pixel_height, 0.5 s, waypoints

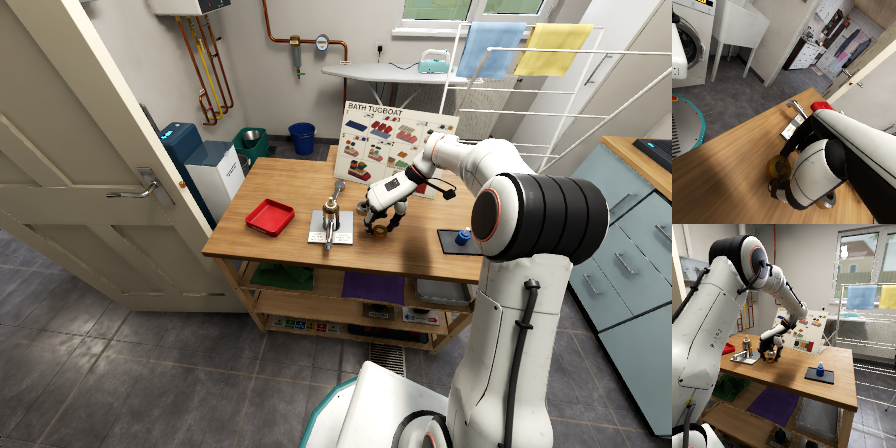R 147 603 524, -1 100 -2, -98 -2 -19, 24, tips 21 35 177, 22 98 178, 9 64 89, -14 61 80, -31 60 72. Base. Camera 647, 0 74 67, 100 0 0

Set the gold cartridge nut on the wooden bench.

R380232022500500499485t502520496i502481495m500500500r500500500l501500500 B500500500
